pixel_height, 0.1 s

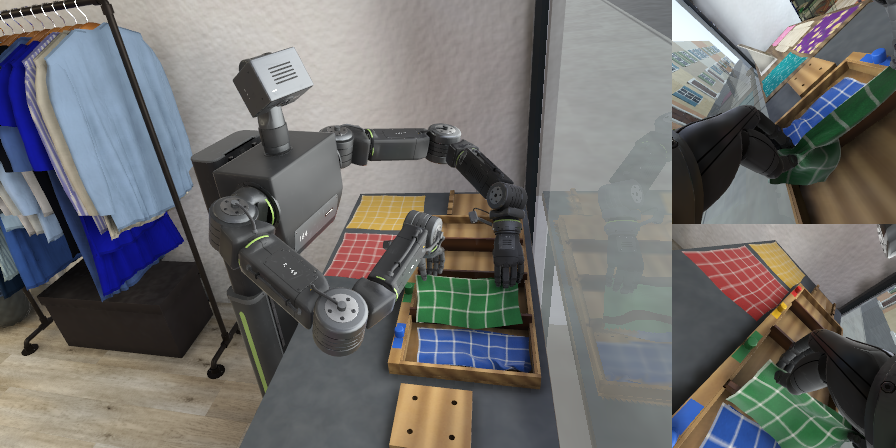R 112 710 931, -3 99 -11, 26 11 96, 2, tips 13 39 102, 18 51 104, 3 55 105, -11 51 103, -23 52 92. L 282 719 884, -2 99 -10, 26 10 96, 1, tips 12 -27 104, 19 -38 104, 4 -43 104, -10 -38 103, -23 -40 92. Base. Camera 844, -7 49 87, 99 15 0

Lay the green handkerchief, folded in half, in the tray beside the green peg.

R424275122497500500499t500501500i500499500m500500500r500500500l500500500 L500281116497500501499t501493498i499504498m500500500r500500500l500500500 B500500500
